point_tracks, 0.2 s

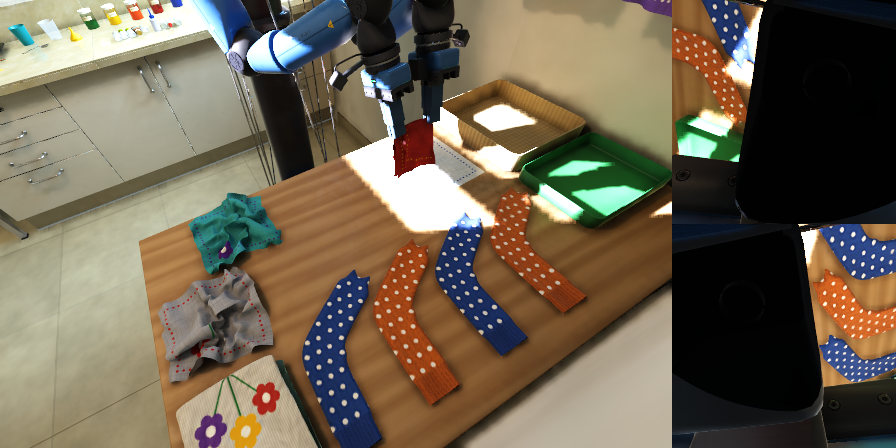R 123 -192 641, 31 76 57, 43 43 -80, 2. L 202 -228 663, 15 84 52, -43 -43 80, 2. Base. Camera 601, -8 -63 -77
0: (382.4, 67.3, 0.572)
1: (392.6, 127.8, 0.649)
2: (398.8, 129.8, 0.632)
10: (431.6, 50.7, 0.600)
11: (427.3, 114.1, 0.672)
12: (434.3, 115.7, 0.654)
base: (0.000, 0.000, 0.000)

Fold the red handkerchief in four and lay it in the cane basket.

0: (382.3, 67.3, 0.572)
1: (392.7, 127.9, 0.649)
2: (398.4, 129.7, 0.633)
10: (431.6, 50.7, 0.600)
11: (427.6, 114.1, 0.671)
12: (434.0, 115.6, 0.655)
